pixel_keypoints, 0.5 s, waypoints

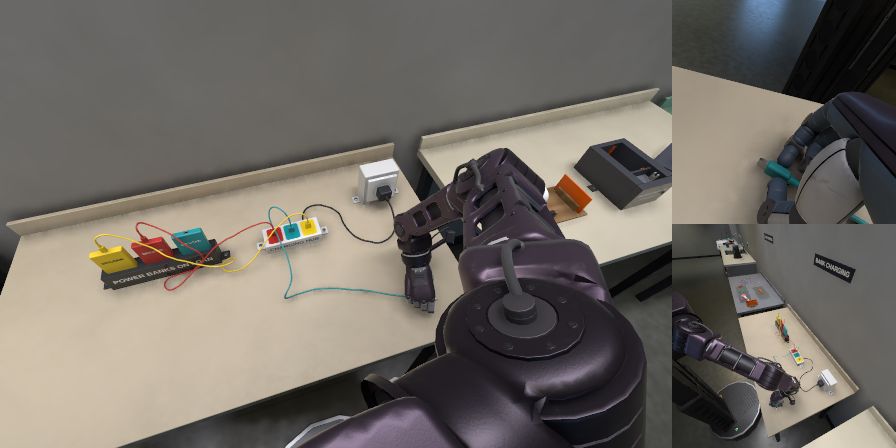R 221 183 761, 31 60 74, -9 79 -60, 5, tips 14 25 90, 16 48 92, 5 37 62, -8 34 55, -18 33 50. Base. Head -38 53. Camera 717, 0 -60 -80

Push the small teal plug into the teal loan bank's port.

R586577500591607498592618503t500504500i500495499m500500499r500500500l500500500 B500500500 E500500
